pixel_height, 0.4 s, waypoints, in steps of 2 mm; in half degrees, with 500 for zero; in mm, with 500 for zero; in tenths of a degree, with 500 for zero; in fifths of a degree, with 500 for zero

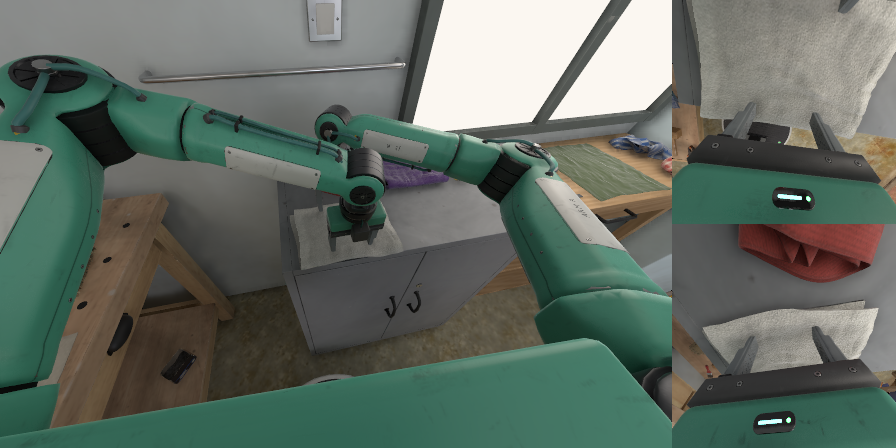R 1 427 457, 3 99 -13, 97 0 23, 81. L 37 428 323, -3 99 12, 98 0 22, 80. Base. Head -8 48. Camera 1368, 0 75 67, 100 0 0

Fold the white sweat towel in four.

R335209462 L351246462500500500500 B500500500 E500499
